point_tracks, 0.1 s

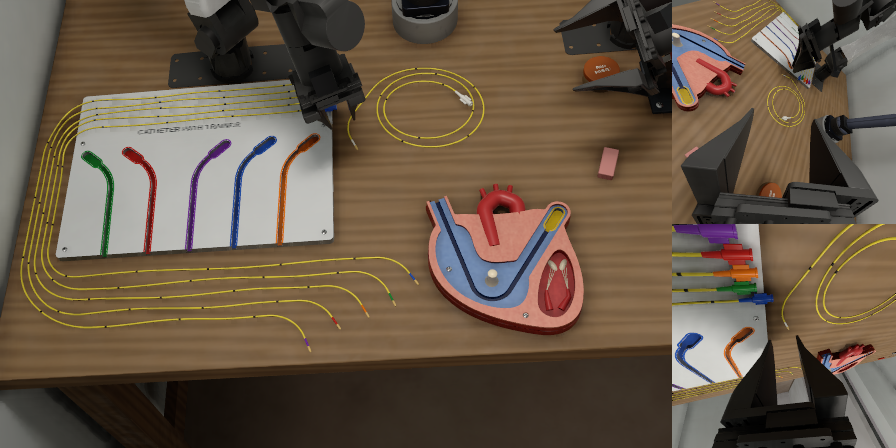R 5 -149 1169, 34 75 57, 93 -36 -7, 31. L 290 -205 1032, -84 29 45, -26 -96 13, 75. Camera 966, -11 -51 -85
0: (308.2, 39.9, 1.101)
1: (321.8, 122.4, 1.171)
2: (356.0, 108.9, 1.167)
10: (672.5, 16.2, 0.978)
11: (560.6, 20.0, 1.038)
12: (583.9, 92.2, 1.026)

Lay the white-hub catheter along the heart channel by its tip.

0: (314.6, 41.9, 1.108)
1: (324.0, 126.0, 1.174)
2: (358.0, 112.6, 1.175)
